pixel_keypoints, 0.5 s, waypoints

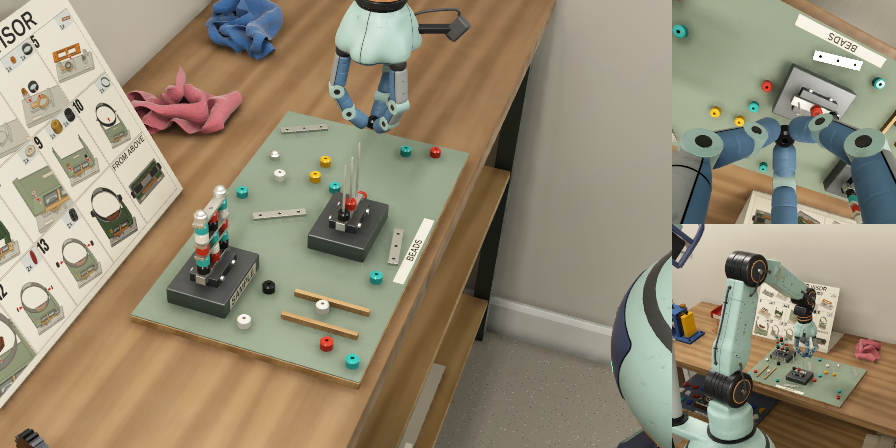R 45 -127 1224, -3 78 62, -44 55 -71, 9, tips 0 -12 146, 11 6 146, -11 7 146. Base. Camera 815, 4 -78 -62

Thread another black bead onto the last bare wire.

R529211485527343483520355488t500508496i490495495m510493494 B500500500
